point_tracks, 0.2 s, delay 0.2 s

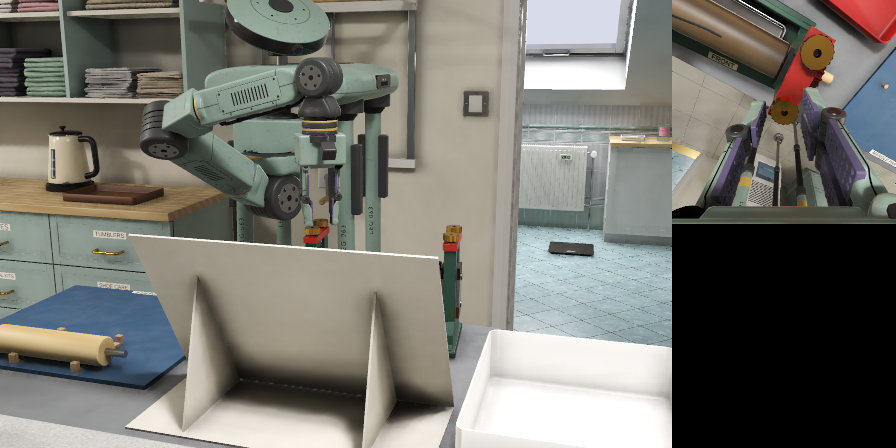R -27 -16 1360, 1 98 22, -98 6 -21, 35. Base. Camera 1358, -1 -98 -22
0: (319.1, 148.0, 1.334)
1: (334.7, 213.3, 1.366)
2: (305.2, 215.0, 1.355)
base: (0.000, 0.000, 0.000)

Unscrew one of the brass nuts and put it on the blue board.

0: (319.1, 148.1, 1.334)
1: (331.5, 216.1, 1.343)
2: (308.9, 212.3, 1.378)
